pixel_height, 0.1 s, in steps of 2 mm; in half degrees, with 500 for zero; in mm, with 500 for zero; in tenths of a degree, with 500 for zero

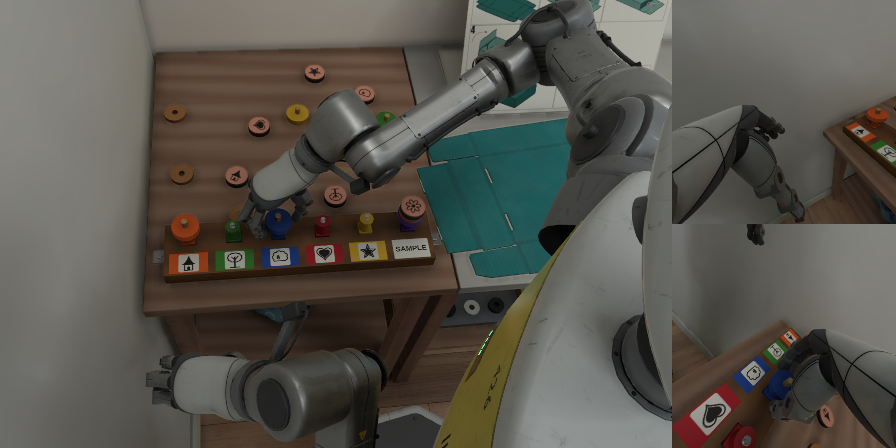R -32 875 520, 1 100 2, -93 1 -36, 48, tips 13 19 134, 26 83 135, 7 83 135, -11 46 62. L -105 791 242, -3 94 35, 100 2 4, 104, tips 9 10 133, 25 -112 135, 6 -113 135, -11 -113 131. Base. Camera 1718, 6 86 51, 100 -7 0

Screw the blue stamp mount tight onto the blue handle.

R278219422498449500501t499500500i500501500m500500500r500499506 L211368463 B500500500
